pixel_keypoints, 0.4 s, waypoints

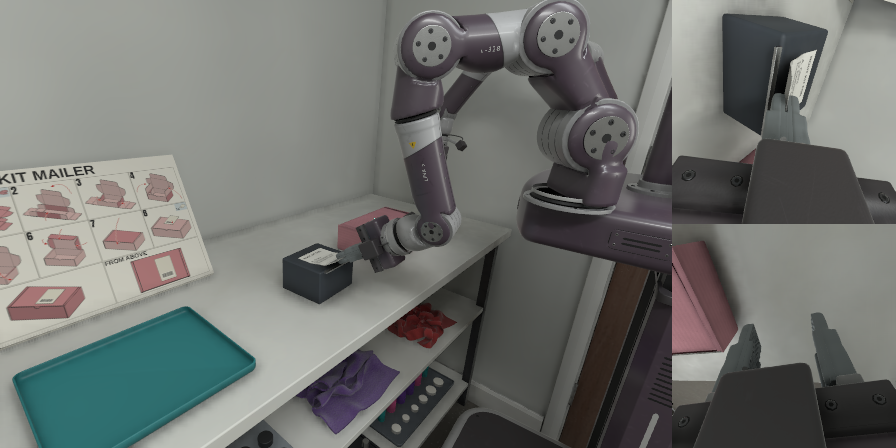R 309 -140 1229, -15 96 25, 62 -11 78, 50. L 19 67 777, -70 31 65, -40 -92 1, 0. Base. Camera 423, 4 -94 -34

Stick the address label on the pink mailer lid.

R599381500587436500596435500 L551464474504490476506499476 B500500500
